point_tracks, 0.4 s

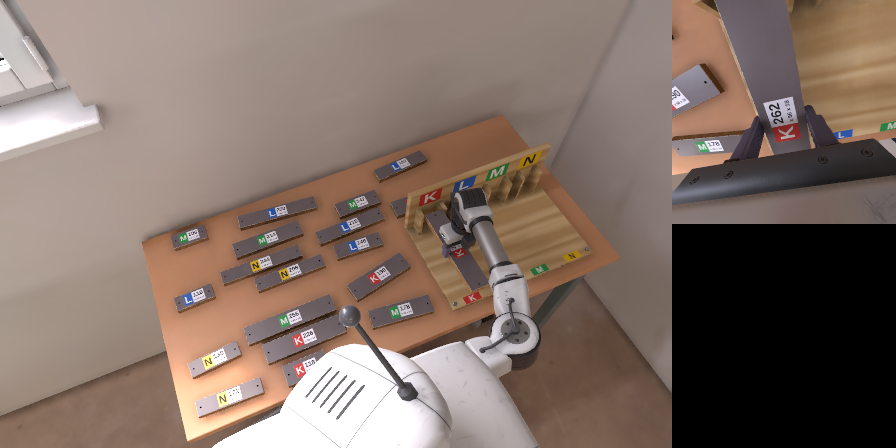R 333 69 1389, 5 54 84, 92 -34 17, 55. Base. Camera 1322, -5 -54 -84
0: (462.5, 224.6, 1.288)
1: (443.1, 252.6, 1.383)
2: (467.2, 243.0, 1.395)
base: (0.000, 0.000, 0.000)

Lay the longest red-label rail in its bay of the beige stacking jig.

0: (455.7, 230.9, 1.346)
1: (439.2, 256.6, 1.441)
2: (459.3, 248.6, 1.452)
